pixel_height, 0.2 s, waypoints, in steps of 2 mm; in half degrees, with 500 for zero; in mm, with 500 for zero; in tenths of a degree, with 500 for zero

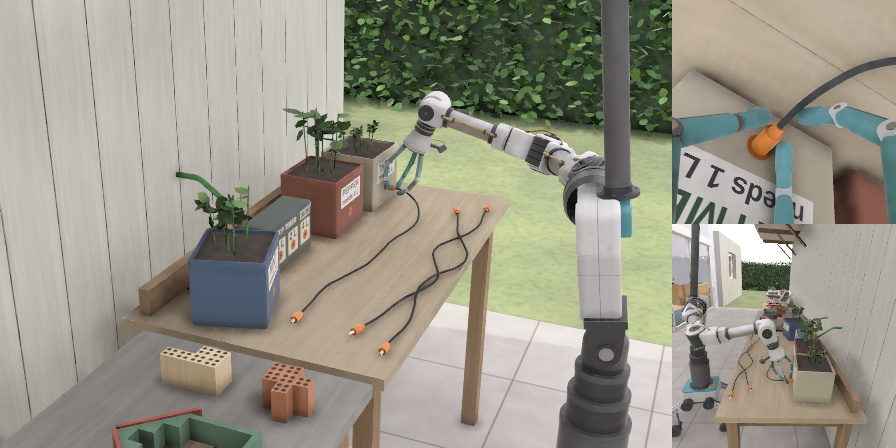R 192 994 2618, -36 93 10, -37 -5 -93, 27, tips 0 -20 199, 17 10 199, -17 10 200. Base. Camera 1871, 0 39 92, 100 -1 0

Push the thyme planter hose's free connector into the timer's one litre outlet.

R397183446500500500505t500497500i502501500m497501500
